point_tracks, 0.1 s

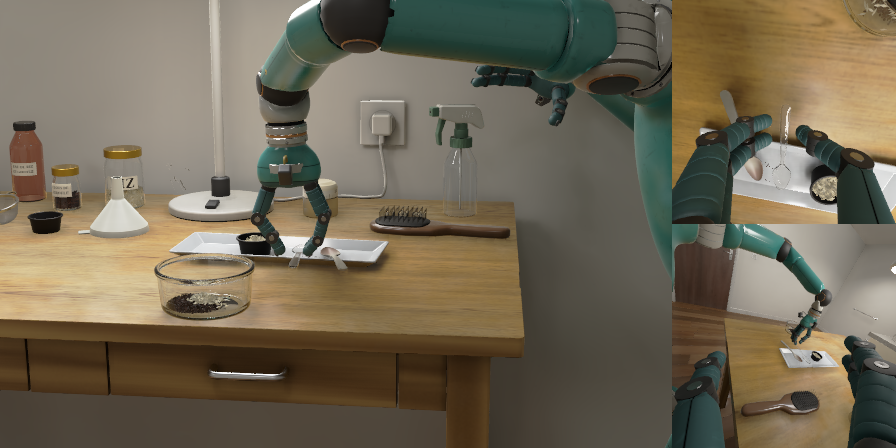R 294 -206 1816, -61 33 -72, -75 -52 40, 126, tips 0 -75 146, 12 74 147, -12 74 147. L -61 29 1620, 6 97 23, -100 4 8, 26, tips 0 22 146, 12 -21 147, -12 -21 147. Camera 464, -1 -97 -24
0: (551.7, 78.3, 1.902)
1: (554.0, 117.8, 1.787)
2: (480.4, 74.7, 1.845)
3: (0.000, -0.075, 0.146)
4: (0.012, 0.074, 0.147)
5: (-0.012, 0.074, 0.147)
10: (287.4, 161.5, 1.592)
11: (277.5, 243.7, 1.622)
12: (308.7, 242.5, 1.618)
13: (0.000, 0.022, 0.146)
14: (0.012, -0.021, 0.147)
15: (-0.012, -0.021, 0.147)

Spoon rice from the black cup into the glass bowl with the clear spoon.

10: (288.6, 150.0, 1.588)
11: (277.7, 232.5, 1.618)
12: (309.3, 231.6, 1.614)
